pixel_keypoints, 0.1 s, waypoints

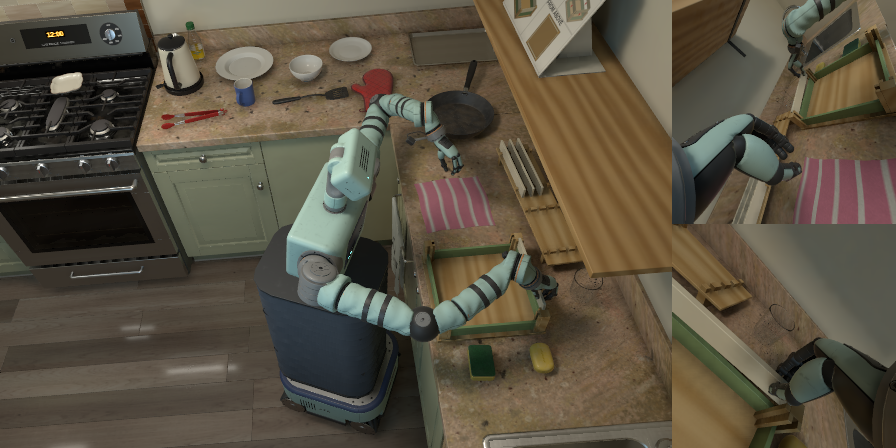R 585 205 1623, 10 64 76, 99 -11 -5, 3, tips 13 31 104, 18 46 105, 4 46 106. L 366 -173 1827, 18 71 68, -73 -37 58, 15, tips 13 -26 104, 18 -53 105, 4 -53 106. Base. Camera 2421, -7 -65 -76

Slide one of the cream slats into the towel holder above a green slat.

R710571503700608503705607503t502520491i499487494m500492496 L610373500607415502618422499t500500499i500500500 B500501499
